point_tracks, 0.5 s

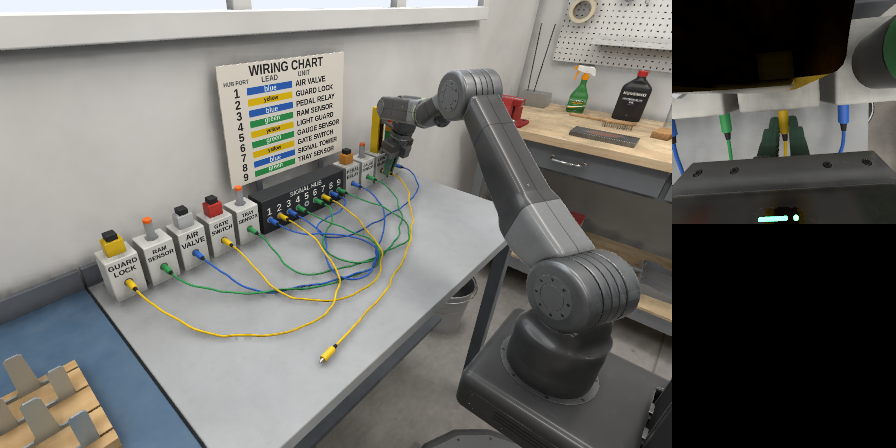R 177 -180 1307, -20 74 64, 69 -36 62, 11. Base. Camera 556, 1 -86 -51
0: (398.0, 138.6, 1.229)
1: (384.5, 171.1, 1.297)
2: (390.1, 168.6, 1.316)
base: (0.000, 0.000, 0.000)

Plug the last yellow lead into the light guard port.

0: (395.1, 137.7, 1.237)
1: (382.7, 169.5, 1.308)
2: (386.3, 167.9, 1.320)
